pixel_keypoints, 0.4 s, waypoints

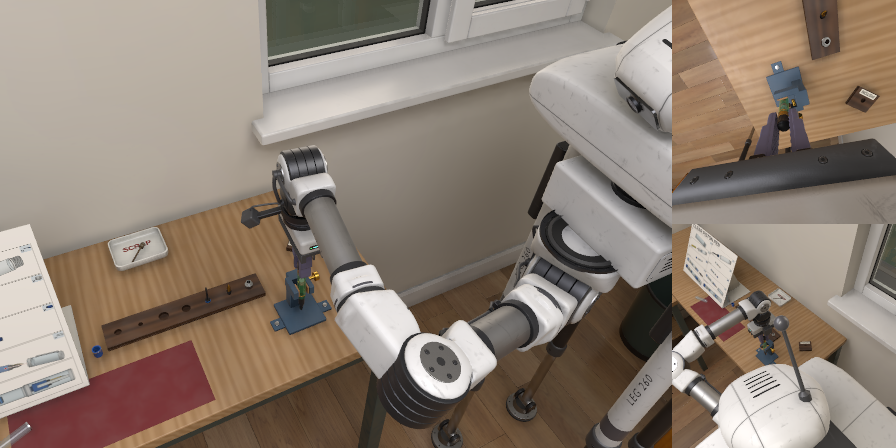R -61 76 1027, -4 71 70, -40 -66 64, 15. Base. Camera 931, 5 -71 -71

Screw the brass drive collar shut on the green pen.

R464490500462567505468555496 B500500500
